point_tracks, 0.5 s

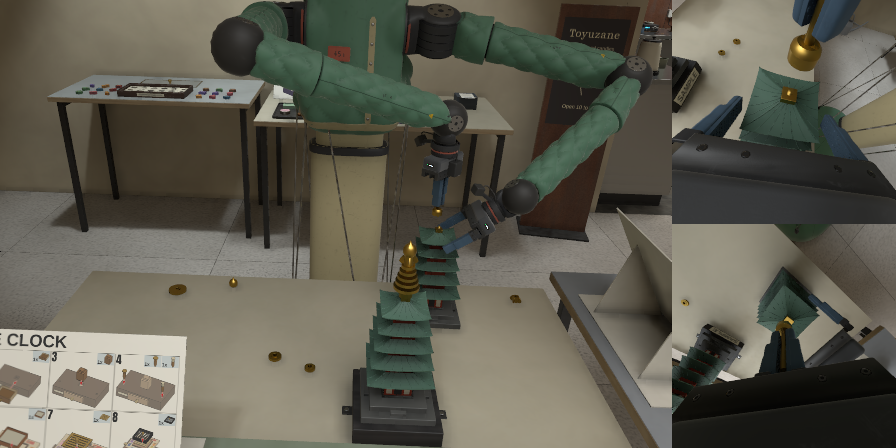R 256 -59 1392, -3 90 44, 67 -31 68, 7. L 282 34 1436, -83 49 29, 5 -44 90, 110. Base. Camera 889, 3 -90 -44
0: (443.1, 153.7, 1.339)
1: (434.4, 200.9, 1.383)
2: (440.4, 197.9, 1.402)
10: (486.6, 213.3, 1.401)
11: (441.5, 225.0, 1.494)
12: (447.8, 248.2, 1.377)
base: (0.000, 0.000, 0.000)

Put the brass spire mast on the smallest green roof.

0: (445.8, 163.7, 1.349)
1: (437.9, 209.9, 1.395)
2: (442.1, 207.6, 1.409)
10: (486.3, 212.8, 1.401)
11: (441.3, 224.6, 1.493)
12: (447.5, 247.7, 1.376)
